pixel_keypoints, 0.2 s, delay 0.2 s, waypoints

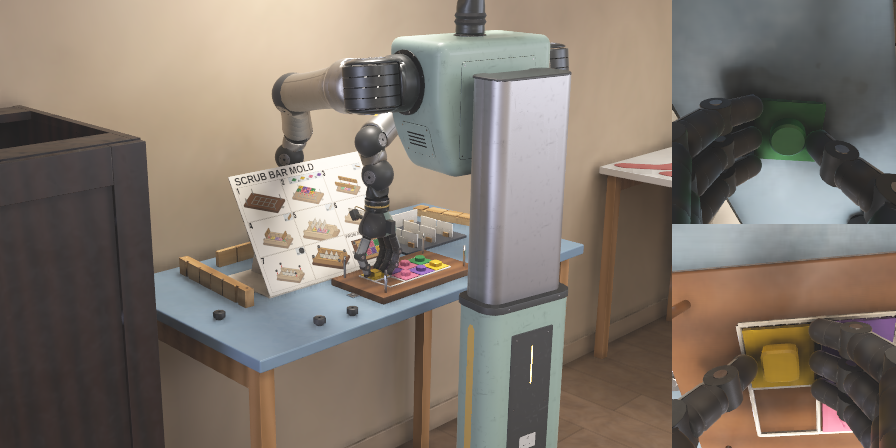R 96 107 2313, -1 96 29, 75 -18 64, 34, tips 0 -27 144, 23 25 146, 0 25 146, -23 25 146. L -120 47 2585, 1 96 28, -36 -26 90, 28, tips 0 24 145, 23 -23 146, 0 -22 147, -23 -22 147. Base. Camera 1638, -1 -96 -28

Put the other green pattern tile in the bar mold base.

R539486499529561498547553500t500499500i500501500m500502500r500501500 L453455498452517496456522501t500468484i500515495m500517494r500517494 B500500500
